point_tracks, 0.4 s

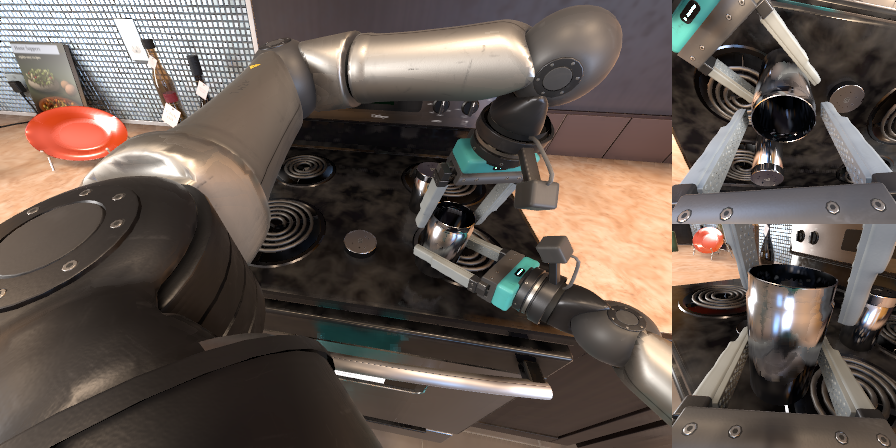R 172 31 448, -61 -40 69, 79 -41 46, 65. L 178 -10 404, -2 54 84, -100 5 -6, 80. Camera 1325, 0 -74 -67
0: (508.9, 278.9, 0.365)
1: (418.8, 252.3, 0.429)
2: (449.1, 230.5, 0.467)
10: (489.8, 158.7, 0.303)
11: (418.3, 218.4, 0.401)
12: (480.9, 215.1, 0.407)

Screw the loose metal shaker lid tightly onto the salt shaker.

0: (509.0, 278.8, 0.365)
1: (420.9, 250.7, 0.431)
2: (447.3, 231.6, 0.464)
10: (454.7, 113.4, 0.328)
11: (397.2, 188.3, 0.413)
12: (453.5, 179.6, 0.430)
